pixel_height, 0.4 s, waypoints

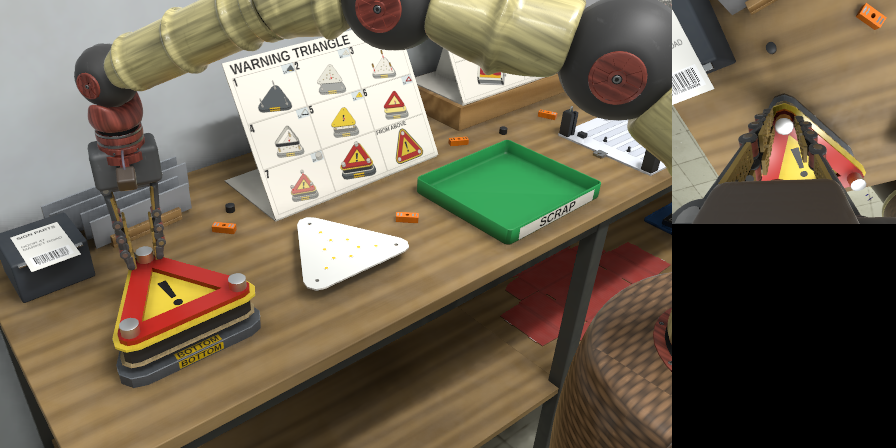R -301 612 859, 0 100 0, 94 0 34, 29. Base. Camera 709, -1 55 83, 100 1 0

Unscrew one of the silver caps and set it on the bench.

R142247098500500500487 B500500500
